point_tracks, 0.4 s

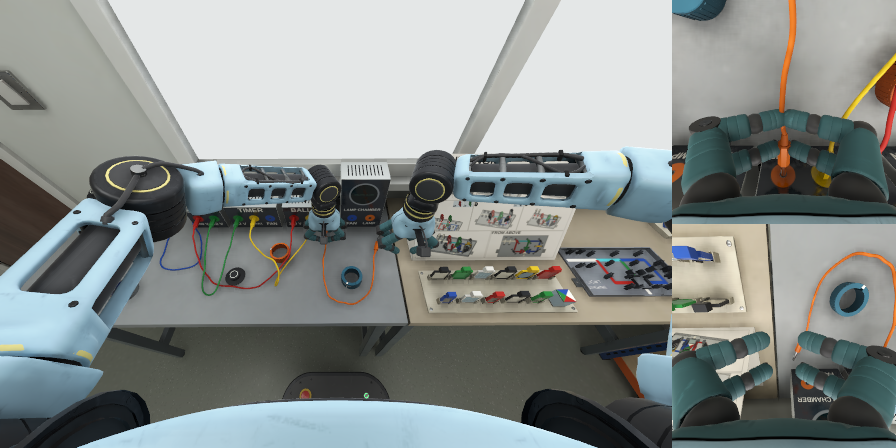R 160 57 546, 0 61 79, -100 0 0, 23, tips 19 -20 109, 19 20 109, -19 20 109, -19 -19 109. L -31 43 677, 0 59 80, -100 0 -1, 0, tips 19 6 105, 19 -5 106, -19 -11 107, -19 11 107. Base. Head 0 52. Camera 591, 0 -61 -79
0: (414.7, 215.0, 0.451)
1: (409.6, 246.5, 0.546)
2: (391.8, 246.5, 0.546)
3: (0.019, -0.020, 0.109)
4: (0.019, 0.020, 0.109)
5: (-0.019, 0.020, 0.109)
6: (-0.019, -0.019, 0.109)
10: (323.1, 212.2, 0.580)
11: (321.3, 237.4, 0.677)
12: (327.9, 237.3, 0.677)
13: (0.019, 0.006, 0.105)
14: (0.019, -0.005, 0.106)
15: (-0.019, -0.011, 0.107)
16: (-0.019, 0.011, 0.107)
base: (0.000, 0.000, 0.000)
head: (-0.002, 0.906)

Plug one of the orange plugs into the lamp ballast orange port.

0: (414.7, 215.1, 0.451)
1: (409.8, 246.6, 0.546)
2: (391.8, 246.6, 0.546)
10: (323.3, 205.6, 0.594)
11: (321.6, 231.1, 0.690)
12: (328.0, 231.0, 0.691)
13: (0.019, -0.005, 0.095)
14: (0.019, 0.012, 0.089)
15: (-0.019, 0.008, 0.088)
16: (-0.019, -0.008, 0.088)
head: (-0.004, 0.906)
